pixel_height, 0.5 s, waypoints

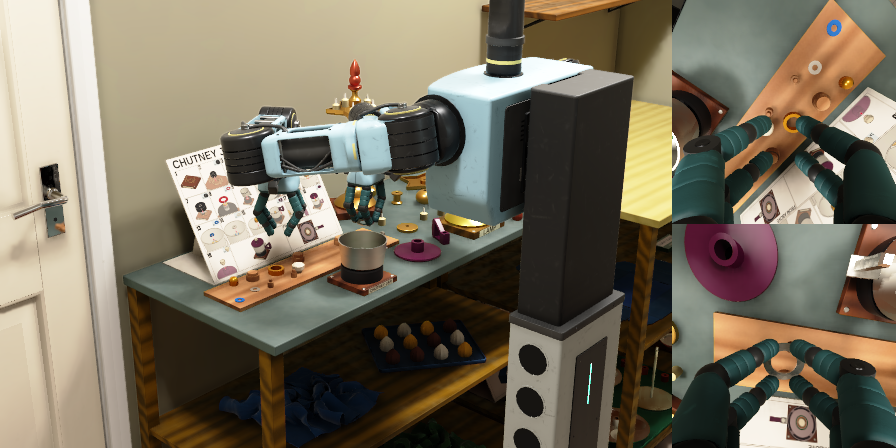R 59 797 2095, -1 100 0, -55 0 -84, 8, tips 19 -12 131, 19 13 131, -19 12 131, -19 -12 131. L -121 759 1940, 0 100 0, -99 0 10, 20, tips 19 18 131, 19 -18 131, -19 -18 131, -19 18 131. Base. Camera 887, 0 36 93, 100 1 0

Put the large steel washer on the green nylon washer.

R362224123500468499492t500504498i500490496m500490496r500511495 L279225129500500500501t500501500i500500500m500500500r500500500 B500500500
